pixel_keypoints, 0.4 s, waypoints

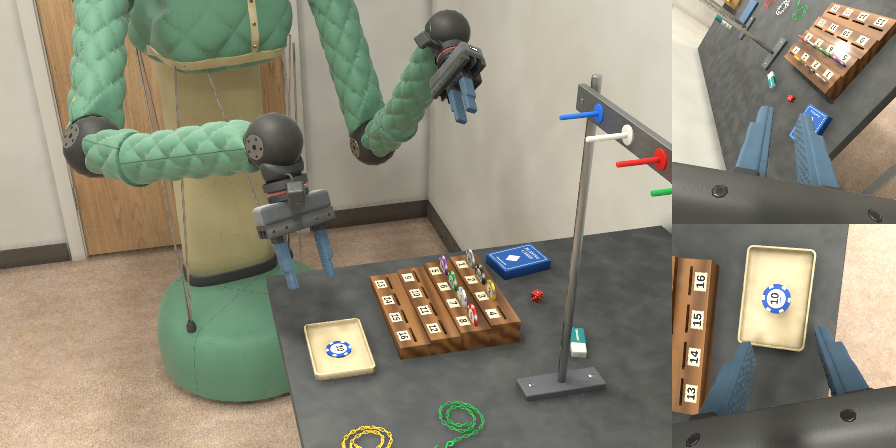R -39 78 1257, 26 96 11, -87 28 -40, 51. L 232 -202 1484, 8 81 -58, -47 54 70, 20. Camera 774, -4 -88 -47

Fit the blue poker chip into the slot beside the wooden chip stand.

R477522491515627493473647493 L613266484614350485630332487
